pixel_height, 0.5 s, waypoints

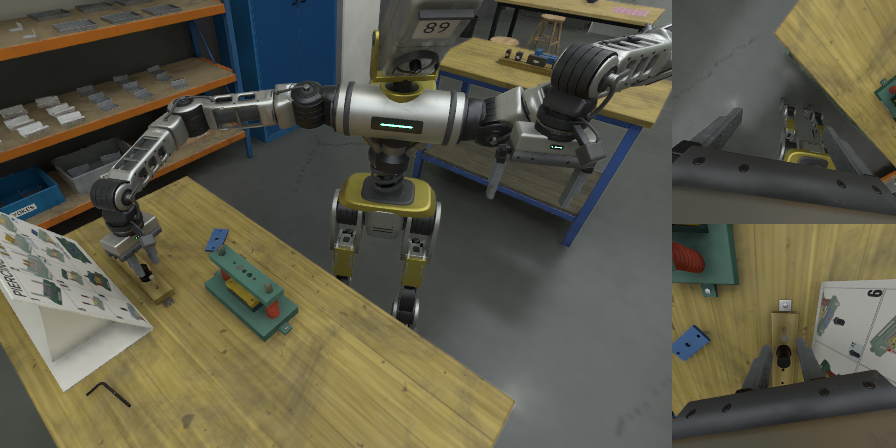R -438 671 591, 0 100 0, -44 0 -90, 34. L 334 387 509, 0 100 0, -98 0 18, 110. Base. Camera 776, 1 67 74, 100 -1 0

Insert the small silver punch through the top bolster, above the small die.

R150274074500500500500 L527194389 B500500500
